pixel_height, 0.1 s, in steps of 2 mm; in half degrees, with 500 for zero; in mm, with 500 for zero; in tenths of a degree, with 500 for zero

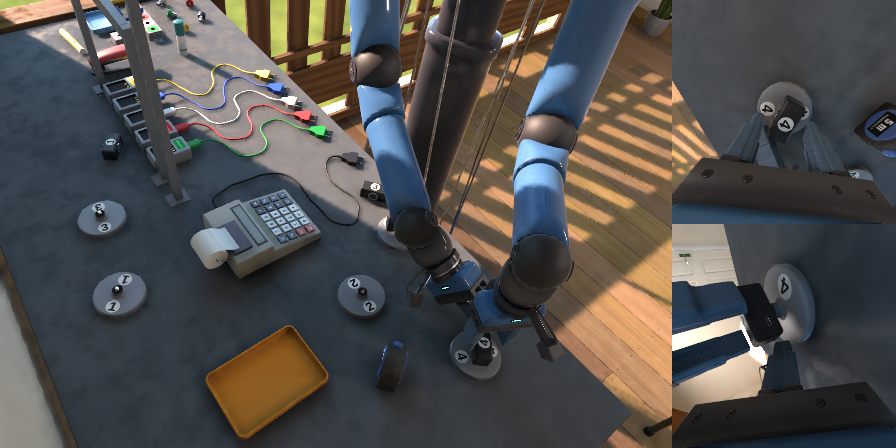R 343 782 413, 64 53 -56, -41 85 34, 0. L 320 740 369, 0 100 -1, -98 0 -18, 54. Base. Camera 1678, 7 78 63, 100 -9 0

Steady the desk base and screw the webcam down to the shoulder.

R484328442503500501500 L488337473501443500500 B500500500
